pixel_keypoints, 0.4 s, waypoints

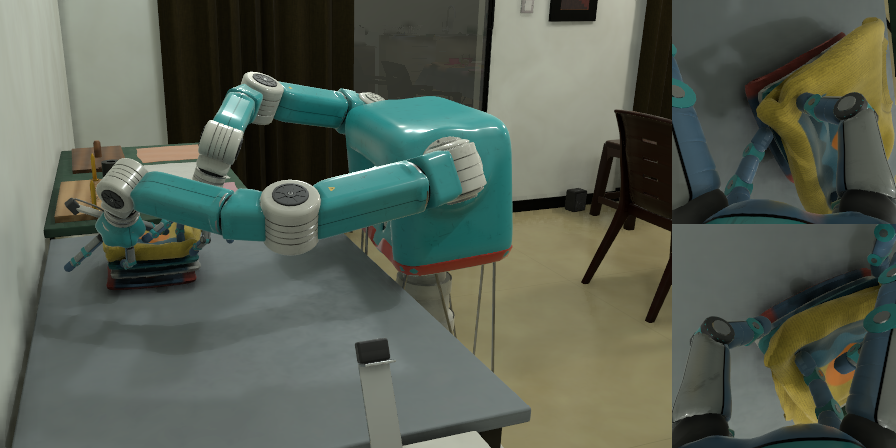R -288 39 1340, -35 89 30, -62 -46 64, 33, tips 0 -23 123, 92 0 112, 0 23 123, -96 0 108. L -414 53 1313, -29 55 78, -55 -76 33, 33, tips 0 23 123, 96 0 109, 0 -23 123, -96 0 109. Base. Camera 539, 0 -95 -31

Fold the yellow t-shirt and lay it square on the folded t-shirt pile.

R370445499359538498347520496t500500500i504500496m500500500r500500500 L286488497278526496289555497t500501500i499500500m500500500r500500500 B500500500
